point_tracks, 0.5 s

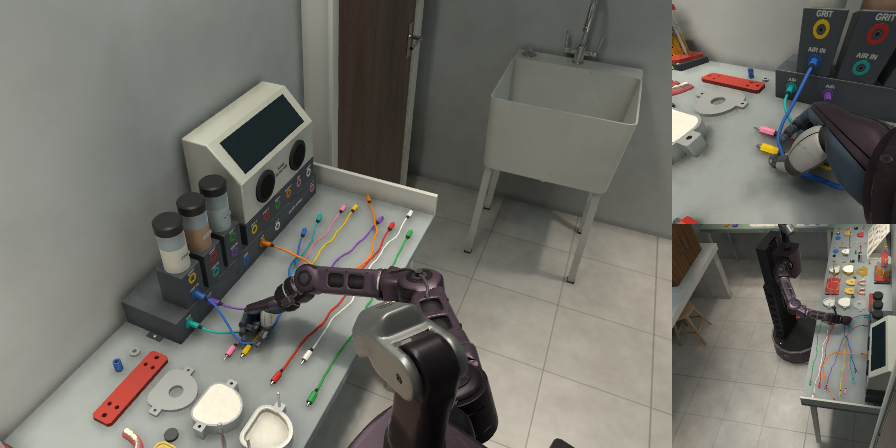R -193 261 1259, -28 96 8, -89 -29 35, 11, tips 12 23 104, 12 57 106, 5 37 62, -9 34 56, -18 32 50. Base. Camera 1012, 0 -79 -62
0: (263.9, 288.4, 1.250)
1: (255.4, 341.3, 1.253)
2: (243.9, 336.4, 1.264)
3: (0.012, 0.023, 0.104)
4: (0.012, 0.057, 0.106)
5: (0.005, 0.037, 0.062)
6: (-0.009, 0.034, 0.056)
7: (-0.018, 0.032, 0.050)
base: (0.000, 0.000, 0.000)

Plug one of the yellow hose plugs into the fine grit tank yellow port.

0: (263.6, 294.5, 1.258)
1: (255.0, 346.9, 1.262)
2: (244.3, 342.3, 1.272)
4: (0.012, 0.053, 0.105)
5: (0.005, 0.036, 0.061)
